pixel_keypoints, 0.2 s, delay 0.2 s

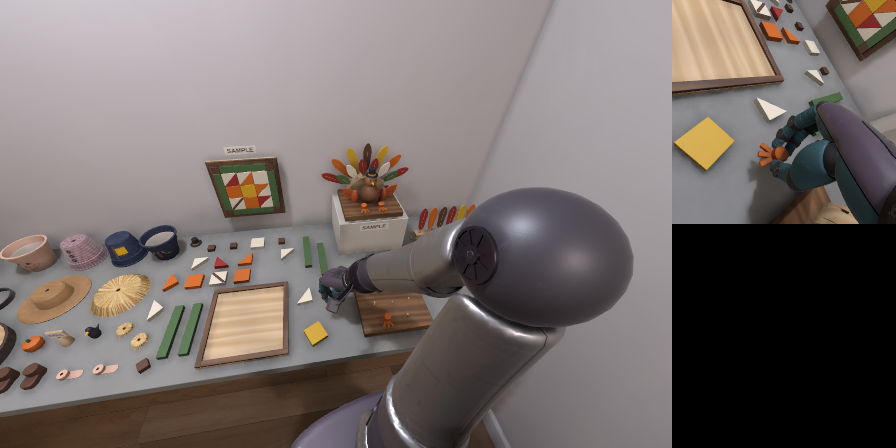R -9 216 706, 0 76 65, -72 -44 53, 10, tips 15 35 124, 24 60 126, 6 59 125, -10 41 57, -21 40 52. Base. Head -20 40. Camera 681, 0 -77 -64

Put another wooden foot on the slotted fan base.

R505572493508616498502610489t501511496i498494498m500494498r499502498l500502499 B500500500 E501500
